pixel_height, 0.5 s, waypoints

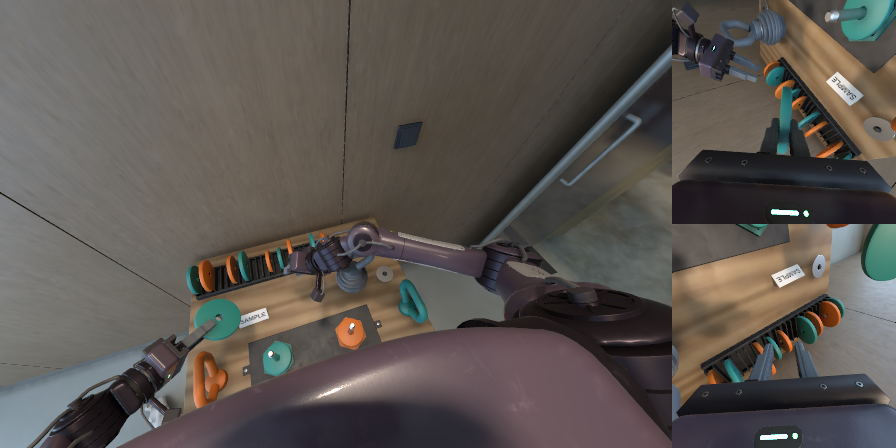R -126 619 291, -61 78 16, -79 -59 -16, 30. L -302 572 124, 39 49 78, -51 82 -26, 14. Base. Camera 821, 0 80 60, 100 0 0

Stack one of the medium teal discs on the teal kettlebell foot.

R309238180508488442500 L252363163529489451486 B500500500
